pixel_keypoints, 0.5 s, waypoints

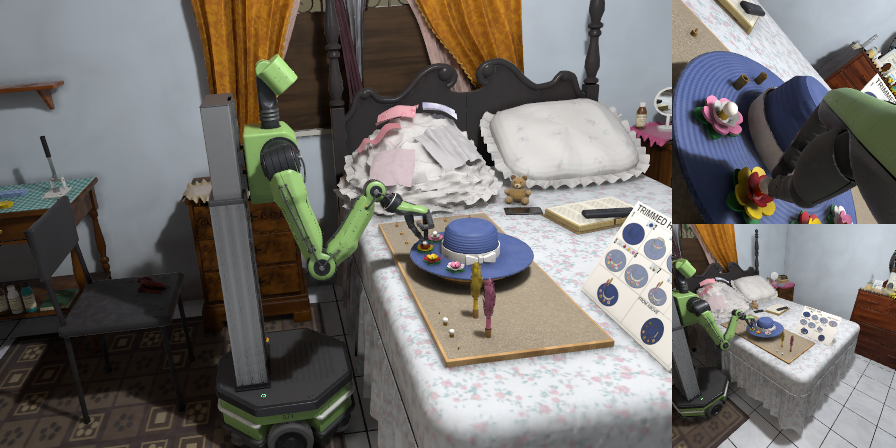R 280 41 1898, 33 93 16, 94 -33 2, 0, tips 15 38 125, 17 52 126, 6 43 74, -10 40 66. Base. Camera 872, -7 -93 -36

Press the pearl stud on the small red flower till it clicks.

R575470502584523502589520502t501511496i502489496m500500496r500500496 B500500500
